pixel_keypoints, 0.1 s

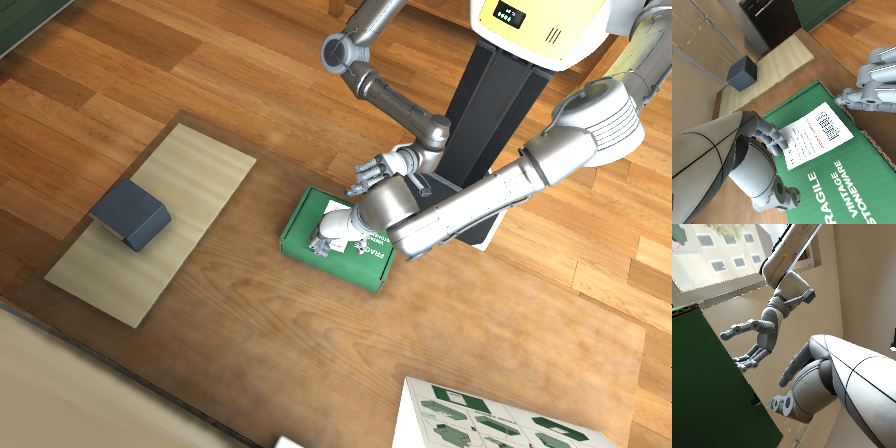R 36 -74 1032, -89 45 7, -12 -7 -99, 7, tips 16 33 134, 17 66 136, 7 47 80, -11 44 71. L 18 46 976, 12 55 83, 96 14 -24, 59, tips 13 -14 134, 24 -91 136, 6 -87 135, -11 -88 131. Base. Camera 989, 9 -46 -88

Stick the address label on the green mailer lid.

R562414503516450500515448506t500500500i500500500m500500499r500500500 L500488511526540507492532509t500500500i498500500r500500500 B500500500
